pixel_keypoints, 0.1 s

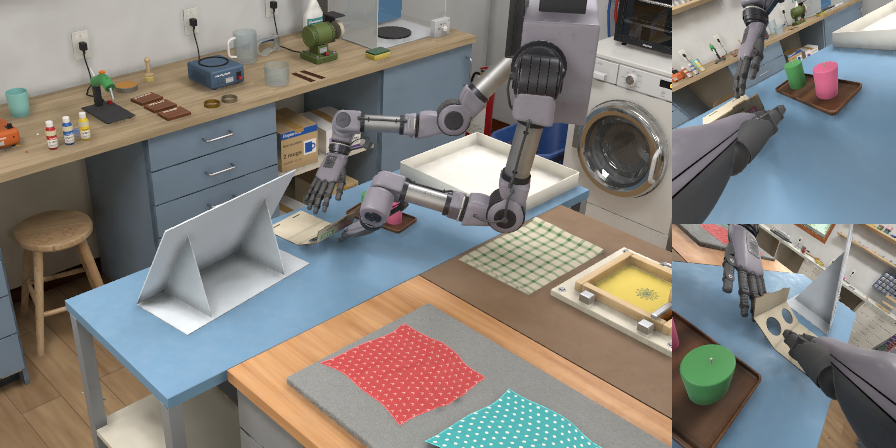R 9 -68 2556, 13 87 48, -54 47 -70, 29, tips 55 104 74, 30 143 97, 5 152 103, -20 145 98, -44 122 86. L 106 70 2352, 25 81 53, 53 35 -78, 30, tips 56 -104 74, 30 -144 97, 5 -153 102, -20 -145 97, -44 -123 85. Base. Camera 1212, 0 -87 -49

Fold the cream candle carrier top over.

R494412505506462504494474503t501500501i500501499m500501499r500500500l500500500 L527484500541542501533533498t500500500i500501500m500500500r500500500l500500500 B500500500
